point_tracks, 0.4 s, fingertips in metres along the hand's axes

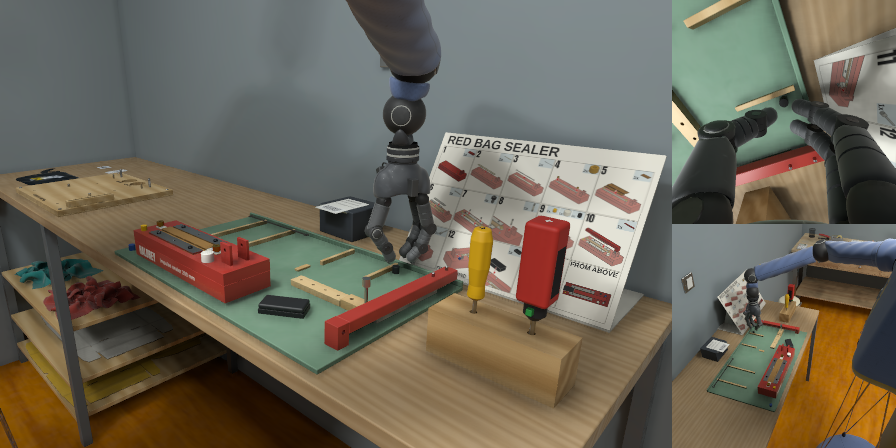R 124 53 982, 0 95 31, 93 -12 34, 17, tips 0 -20 177, 15 19 178, -15 19 178. Camera 406, 0 -95 -30
0: (400.5, 190.4, 0.945)
1: (389.8, 251.2, 0.975)
2: (406.7, 248.7, 0.988)
3 thumb: (0.000, -0.020, 0.177)
4 index: (0.015, 0.019, 0.178)
5 middle: (-0.015, 0.019, 0.178)

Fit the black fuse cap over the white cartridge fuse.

0: (400.2, 202.3, 0.954)
1: (389.1, 262.1, 0.985)
2: (405.8, 259.5, 0.998)
3 thumb: (0.000, -0.021, 0.176)
4 index: (0.015, 0.020, 0.178)
